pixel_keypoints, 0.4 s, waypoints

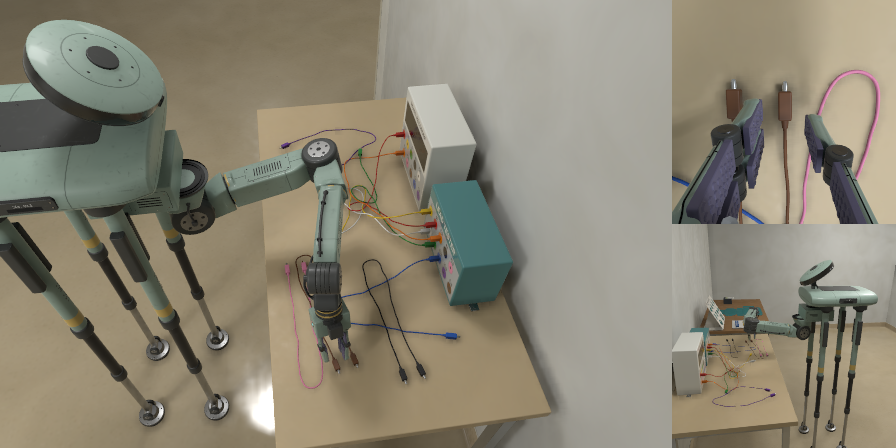R -4 312 1204, 8 80 60, -94 27 -23, 34. Base. Camera 1175, 0 -64 -77

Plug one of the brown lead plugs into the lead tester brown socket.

R493647517507690516488701516 B500500500
